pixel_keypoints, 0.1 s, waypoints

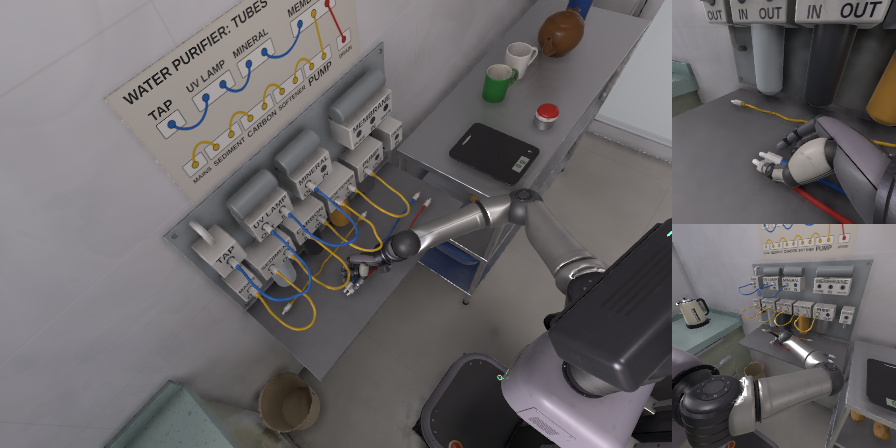R 39 163 1035, -32 88 36, -79 -46 42, 14, tips 15 20 105, 13 57 106, 5 36 62, -8 34 56. Base. Camera 1786, -15 -51 -85

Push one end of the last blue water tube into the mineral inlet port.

R524528509513586512505579508t498501499i499500500m500500500r500500501 B500500500
